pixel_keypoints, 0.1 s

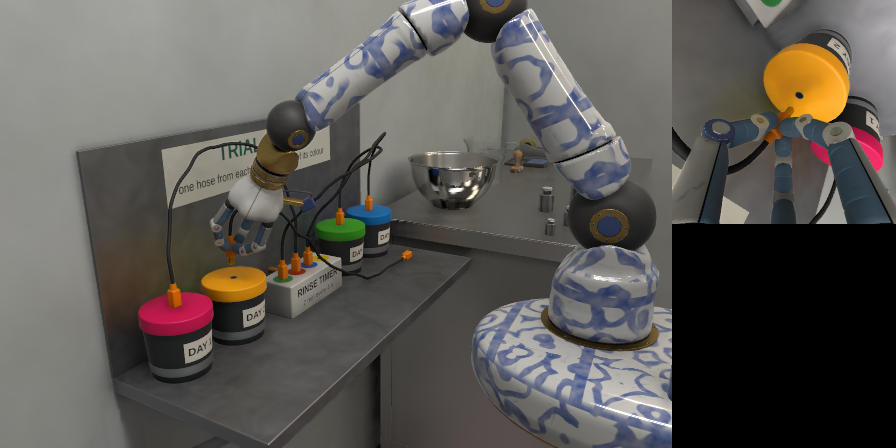R -174 38 974, -43 73 54, -18 51 -84, 7, tips 0 -15 146, 4 2 141, -13 7 145. Base. Camera 484, -2 -96 -29

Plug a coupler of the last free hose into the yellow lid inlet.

R425457499401531497398540503t499516491i500499500m513483488 B500500500
